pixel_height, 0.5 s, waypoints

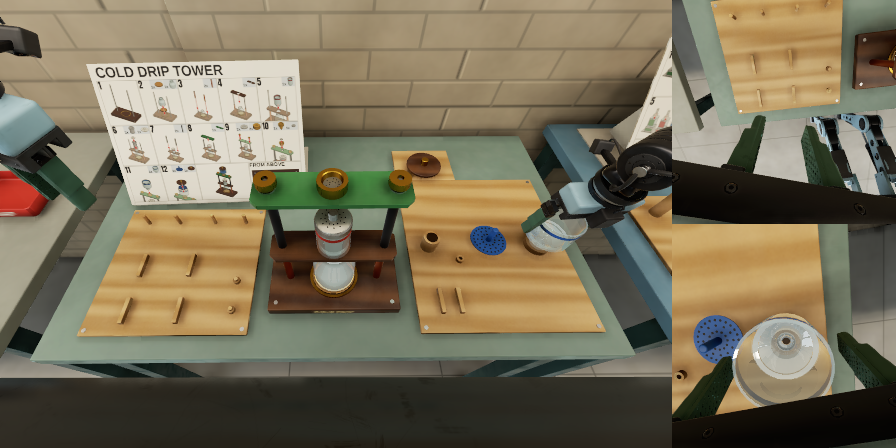R 435 492 344, -2 99 17, 100 1 9, 108. L -322 276 238, 0 100 1, 94 0 -33, 39. Base. Head 0 55. Camera 571, 0 82 57, 100 0 0

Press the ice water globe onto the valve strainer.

R556223079500500500436 L065192295 B500500500
